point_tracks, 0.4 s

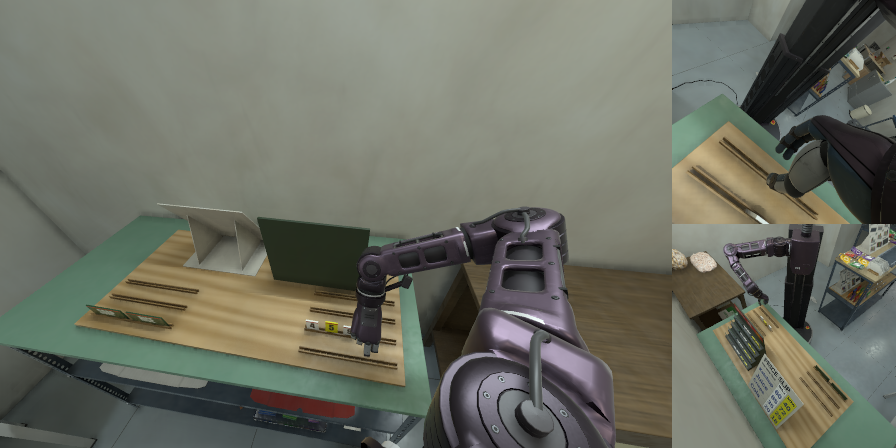R 83 273 540, 3 66 75, -15 74 -65, 26, tips 12 20 104, 20 58 105, 5 58 105, -9 34 55, -18 33 50. Base. Camera 685, 0 -78 -63
0: (374.3, 319.3, 0.450)
1: (369.8, 326.3, 0.555)
2: (368.8, 346.7, 0.525)
3: (0.012, 0.020, 0.104)
4: (0.020, 0.058, 0.105)
5: (0.005, 0.058, 0.105)
6: (-0.009, 0.034, 0.055)
7: (-0.018, 0.033, 0.050)
base: (0.000, 0.000, 0.000)

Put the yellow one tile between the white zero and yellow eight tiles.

done
